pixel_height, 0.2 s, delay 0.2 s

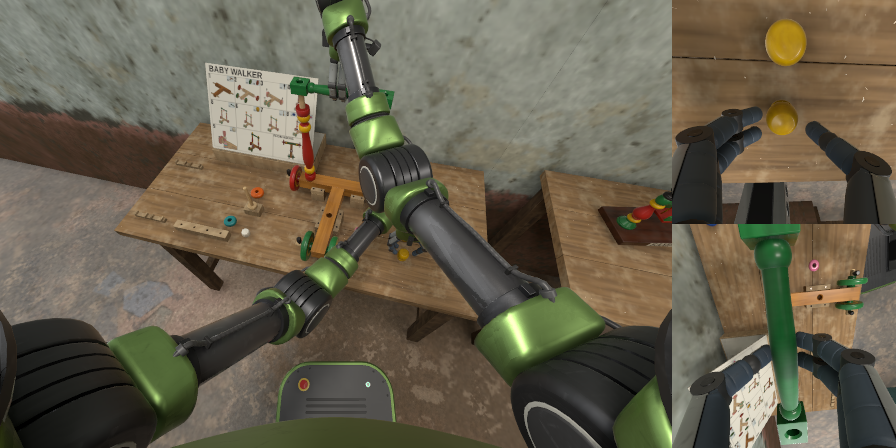R 12 408 660, -2 100 -3, -24 -4 -97, 19, tips 0 -18 145, 12 18 147, -12 18 146. L 223 789 400, 5 100 -2, 95 -5 -30, 44, tips 0 31 146, 12 -30 147, -12 -30 147. Base. Head 0 57. Camera 841, 0 84 54, 100 0 0

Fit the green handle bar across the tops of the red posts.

R340103399500500500485t500514495i500487495m500488496 L404252035500500500501i500499500m500500500 B500500500
